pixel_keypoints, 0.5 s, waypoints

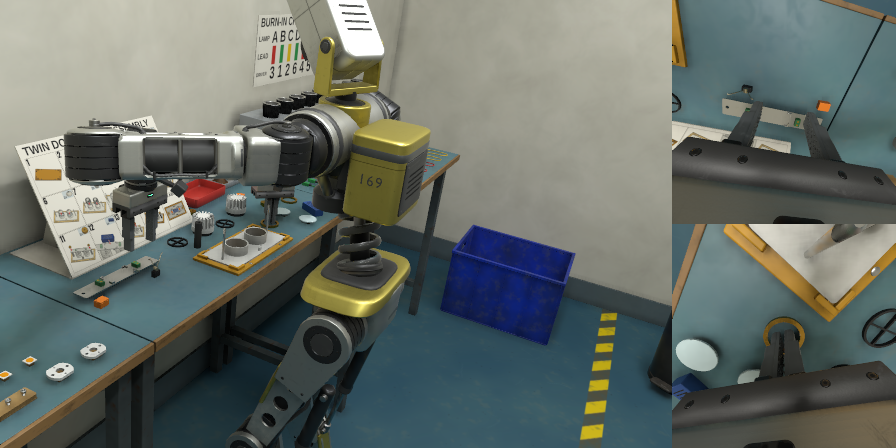R -185 -13 1783, -13 91 39, -89 6 -45, 4. L -408 33 1324, -13 91 39, -43 30 -85, 54. Base. Camera 713, 13 -91 -38

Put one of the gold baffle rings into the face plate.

R437432501442492503426494498 L305442500 B500500500
